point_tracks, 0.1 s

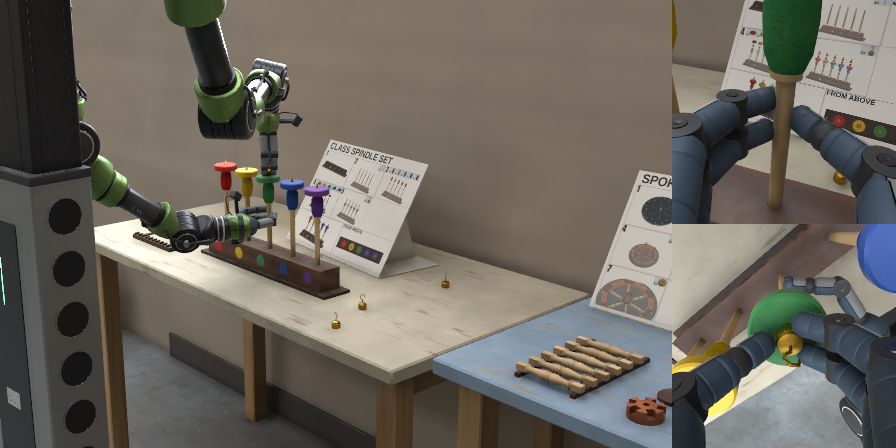R -164 -135 2317, 1 97 23, 16 23 -96, 12, tips 0 -14 143, 12 14 145, -12 16 146. L -166 -21 2338, 55 -22 81, 84 15 -53, 6, tips 0 11 145, 12 -12 146, -12 -12 146. Base. Camera 740, 0 -96 -26
0: (265.8, 117.4, 2.289)
1: (266.6, 165.9, 2.332)
2: (267.8, 168.1, 2.302)
3: (0.000, -0.014, 0.143)
4: (0.012, 0.014, 0.145)
5: (-0.012, 0.016, 0.146)
10: (235.7, 225.4, 2.241)
11: (271.1, 215.0, 2.331)
12: (262.5, 213.5, 2.345)
13: (0.000, 0.011, 0.145)
14: (0.012, -0.012, 0.146)
15: (-0.012, -0.012, 0.146)
base: (0.000, 0.000, 0.000)

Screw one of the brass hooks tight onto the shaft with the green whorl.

0: (265.7, 117.3, 2.289)
1: (266.5, 165.9, 2.331)
2: (267.8, 168.0, 2.303)
4: (0.012, 0.013, 0.145)
5: (-0.012, 0.014, 0.146)
10: (235.5, 225.2, 2.241)
11: (270.1, 214.8, 2.332)
12: (263.6, 213.6, 2.342)
13: (0.000, -0.001, 0.140)
14: (0.012, -0.003, 0.143)
15: (-0.012, 0.000, 0.141)
